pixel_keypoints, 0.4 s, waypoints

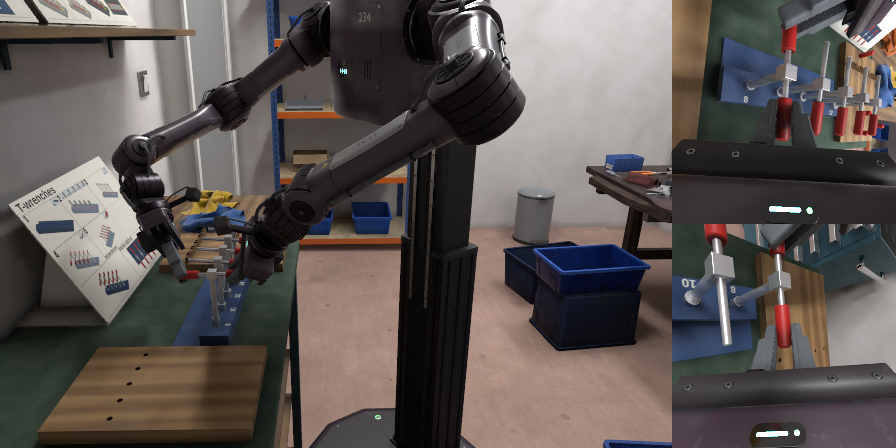R -292 94 1000, 48 79 -37, 0 -43 -90, 15. L -191 93 998, -54 50 68, -2 -82 58, 15. Base. Camera 568, -1 -94 -34

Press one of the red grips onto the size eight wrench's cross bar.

R325493499348577505342564494 L430534503399559505397591498 B500500500
